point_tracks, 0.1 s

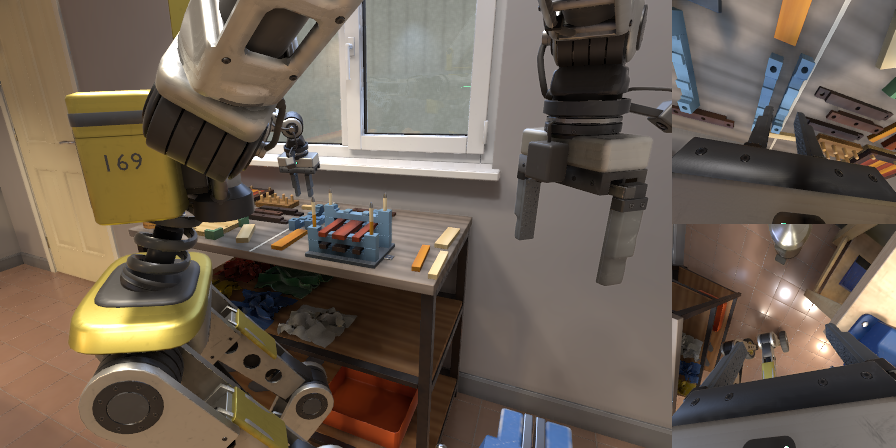R 241 25 421, 4 94 33, 21 31 -93, 110. L -96 -96 1191, 12 84 53, -94 -8 34, 31. Base. Camera 402, -4 -94 -33
0: (579.6, 131.8, 0.381)
1: (521.5, 226.9, 0.481)
2: (614.1, 272.8, 0.361)
10: (296.5, 154.1, 1.128)
11: (295.6, 190.7, 1.200)
12: (310.8, 191.6, 1.183)
base: (0.000, 0.000, 0.000)

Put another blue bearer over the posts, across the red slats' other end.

0: (579.7, 131.5, 0.381)
1: (521.5, 226.8, 0.481)
2: (614.3, 272.5, 0.360)
10: (293.4, 165.8, 1.149)
11: (294.4, 200.7, 1.223)
12: (308.6, 202.0, 1.202)
